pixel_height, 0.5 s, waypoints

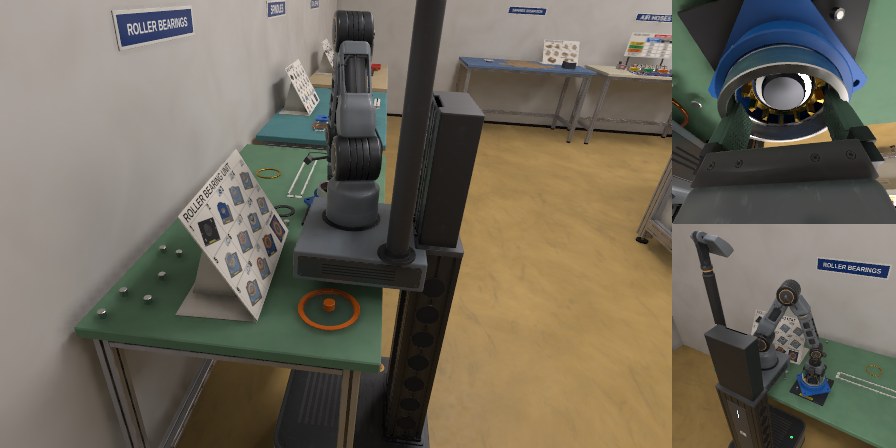R 29 585 1290, 3 100 -2, 11 2 99, 89. Base. Camera 677, 2 49 87, 100 -5 0

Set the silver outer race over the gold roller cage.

R336190087500500500504 B500500500
